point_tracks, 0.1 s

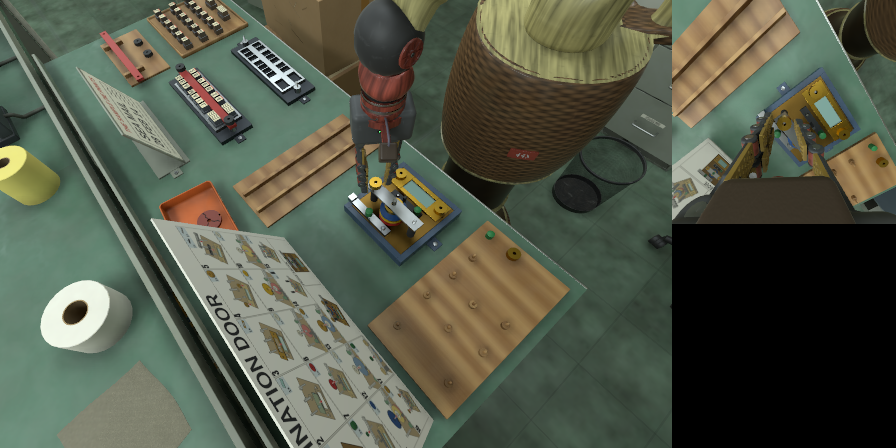R 76 -90 642, 5 46 88, 100 -9 -1, 34. Base. Camera 635, -4 -47 -88
0: (379.1, 130.9, 0.536)
1: (360.9, 176.9, 0.642)
2: (389.1, 174.2, 0.642)
base: (0.000, 0.000, 0.000)

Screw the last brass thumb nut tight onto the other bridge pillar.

0: (391.0, 126.4, 0.515)
1: (370.5, 175.6, 0.621)
2: (399.2, 170.9, 0.622)
